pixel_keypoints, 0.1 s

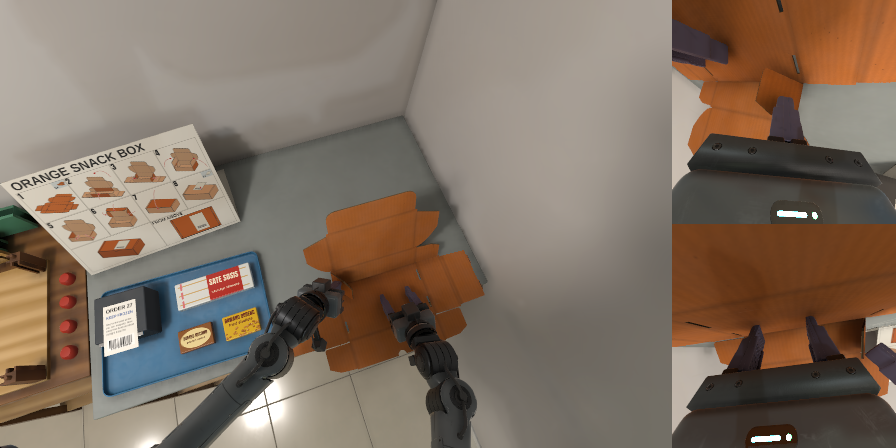R 157 191 853, -23 -43 87, -95 28 -11, 59. L 0 159 815, 36 -11 93, -93 -10 35, 0. Base. Head 12 68. Camera 883, 0 -38 -93

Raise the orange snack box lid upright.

R578657504573602504545616504 L473624468491597472498599472 B500500500 E499500
